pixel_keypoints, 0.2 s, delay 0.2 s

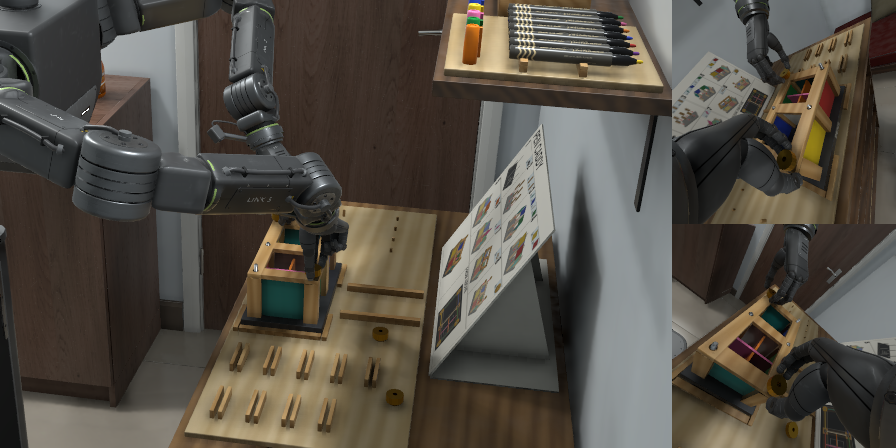R -33 66 1556, -5 91 42, 24 -39 89, 32, tips 12 17 104, 20 61 105, 6 61 105, -8 34 55, -18 33 50. L -101 -19 1729, -7 88 46, -68 -38 63, 32, tips 13 -17 104, 20 -61 106, 5 -62 106, -8 -34 56, -18 -33 50. Base. Camera 868, 4 -90 -44

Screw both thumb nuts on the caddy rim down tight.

R480458500481573504474554497t500506500i500494500m500493500r500500500l500500500 L444384501432479492453485507t500494500i500507500m500508499r500500500l500500500 B500500500
